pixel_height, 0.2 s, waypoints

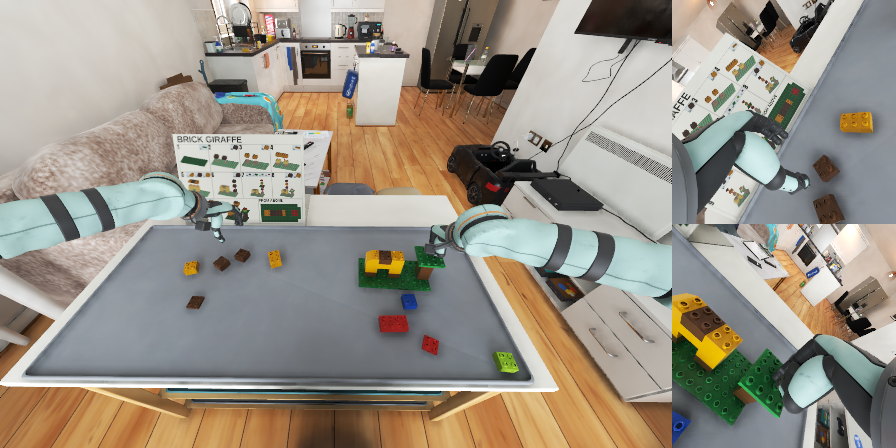R 242 444 366, 0 100 0, 7 0 100, 0, tips 18 37 67, 14 42 105, 5 37 62. L -283 429 434, 0 100 0, -36 0 -93, 55, tips 12 -5 104, 18 -73 106, 3 -74 105. Base. Head 0 31. Camera 552, 0 68 73, 100 0 0

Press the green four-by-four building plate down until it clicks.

R433248125500500500500t501500501i500501500m500500500 L230229123t500500500i499500500m500500500 B500500500
